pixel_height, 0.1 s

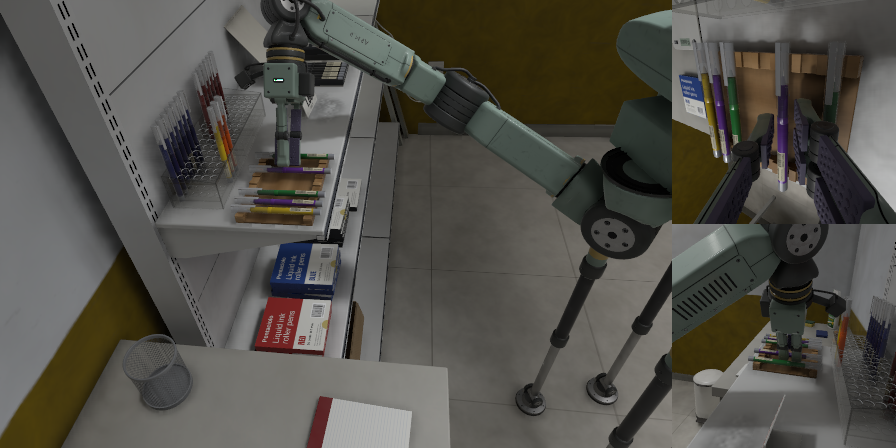R -121 460 682, -8 85 -53, 11 53 84, 17. Base. Camera 728, -5 68 74, 100 7 0

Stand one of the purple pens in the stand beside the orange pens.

R284160260500500500501 B500500500
